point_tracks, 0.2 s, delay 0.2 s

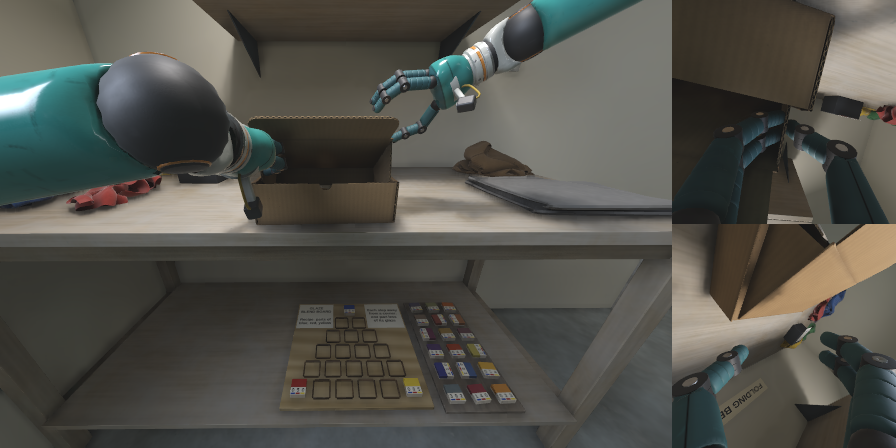R 107 -207 453, -82 39 42, -55 -35 -76, 80, tips 0 -49 146, 12 48 147, -12 48 147. L -129 -101 390, -6 -12 99, -98 21 -4, 0, tips 0 8 145, 12 -6 146, -12 -9 146. Base. Camera 963, 0 -92 -39
0: (450.7, 80.0, 0.403)
1: (397.2, 135.3, 0.491)
2: (378.5, 100.3, 0.416)
3: (0.000, -0.049, 0.146)
4: (0.012, 0.048, 0.147)
5: (-0.012, 0.048, 0.147)
10: (233.6, 150.3, 0.271)
11: (254.3, 165.3, 0.389)
12: (265.8, 162.9, 0.390)
13: (0.000, 0.008, 0.145)
14: (0.012, -0.006, 0.146)
15: (-0.012, -0.009, 0.146)
base: (0.000, 0.000, 0.000)

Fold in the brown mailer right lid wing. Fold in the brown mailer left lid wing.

0: (430.0, 87.4, 0.441)
1: (382.6, 139.4, 0.517)
2: (365.0, 103.9, 0.441)
5: (-0.012, 0.047, 0.146)
10: (233.3, 147.7, 0.271)
11: (254.2, 164.3, 0.389)
12: (265.8, 161.9, 0.390)
13: (0.000, -0.005, 0.139)
14: (0.012, 0.000, 0.143)
15: (-0.012, 0.003, 0.141)
